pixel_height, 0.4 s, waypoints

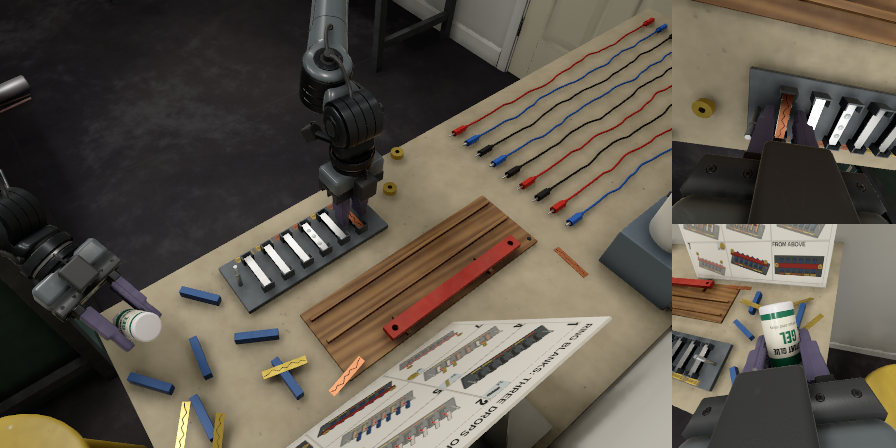R -259 600 284, 73 53 -44, -52 0 -85, 38. L 24 677 539, 0 100 0, -80 0 -60, 26. Base. Camera 710, 0 80 60, 100 0 0

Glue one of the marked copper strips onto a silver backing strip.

R137327110500500500492 L349209038500500500496 B500500500
